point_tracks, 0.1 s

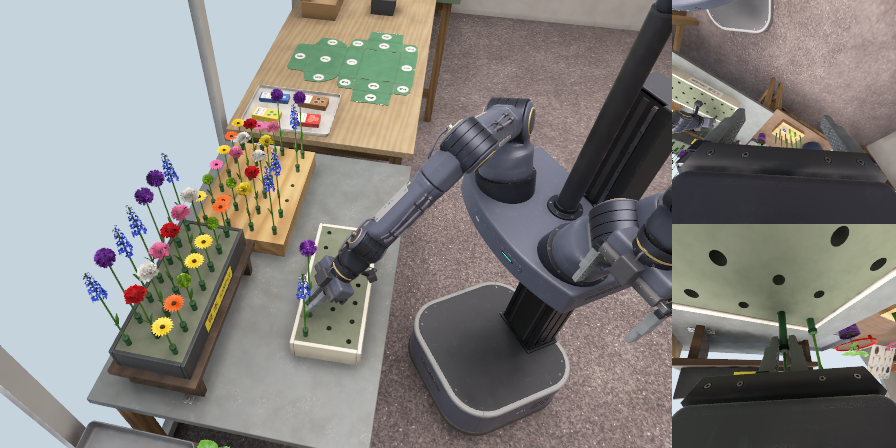R -65 197 1234, -62 67 40, 35 70 -63, 13. L 431 127 797, -18 70 69, 37 70 -61, 110. Base. Camera 1914, 1 -66 -75
0: (339.3, 272.2, 1.186)
1: (306.7, 297.7, 1.244)
2: (310.9, 308.4, 1.223)
10: (652.4, 253.3, 0.714)
11: (635.7, 336.9, 0.757)
12: (578.4, 271.7, 0.836)
base: (0.000, 0.000, 0.000)

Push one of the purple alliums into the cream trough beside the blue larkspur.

0: (339.0, 278.1, 1.204)
1: (306.9, 303.0, 1.262)
2: (311.0, 313.4, 1.241)
10: (652.6, 253.4, 0.714)
11: (635.9, 337.1, 0.757)
12: (578.6, 271.8, 0.836)
